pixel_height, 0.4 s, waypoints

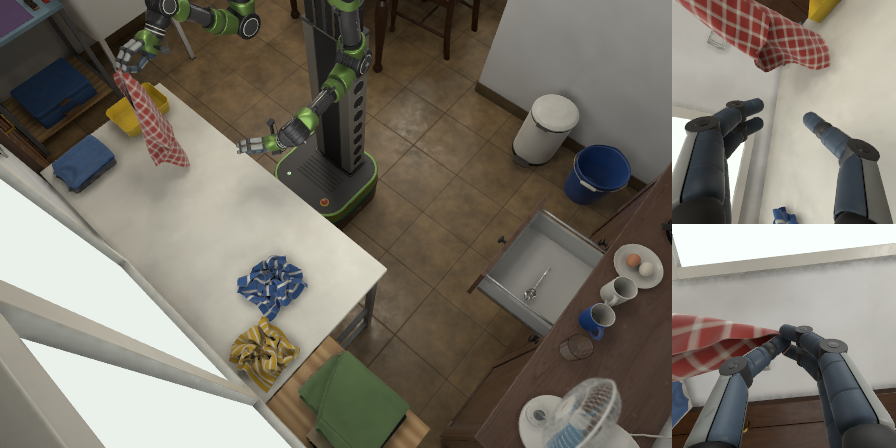R -668 1023 997, -47 -4 -88, 1 -100 3, 0, tips 0 -3 145, 12 4 147, -12 3 146. L -362 1339 913, -95 30 -2, 27 88 38, 43, tips 0 30 145, 12 -30 147, -12 -30 146. Base. Camera 1827, -3 91 42, 100 3 0

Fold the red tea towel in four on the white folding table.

R123067804t500526483i500478488m500479489 L234142489527490515501t500501501i500501500m500501500 B500500500
